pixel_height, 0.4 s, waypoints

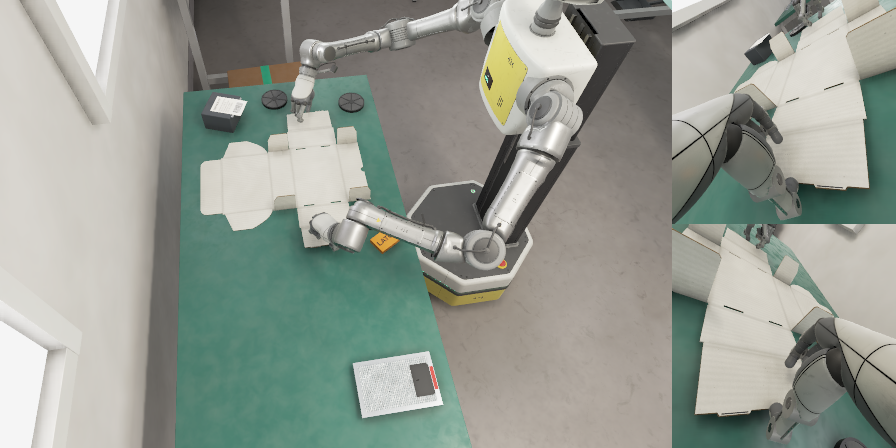R -102 1275 1293, -5 99 -13, -35 -14 -92, 33, tips 14 14 124, 17 80 124, 6 47 80, -11 44 72. L -20 1272 773, -8 99 11, 62 14 -77, 32, tips 14 -15 123, 17 -80 123, 7 -47 80, -11 -44 71. Base. Camera 1296, 1 84 54, 100 -1 0

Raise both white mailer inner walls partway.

R303112061488500504485t503516496m500500500r500500500 L324223064510499507486t503486497i500500500m500500500r500501500 B500501500
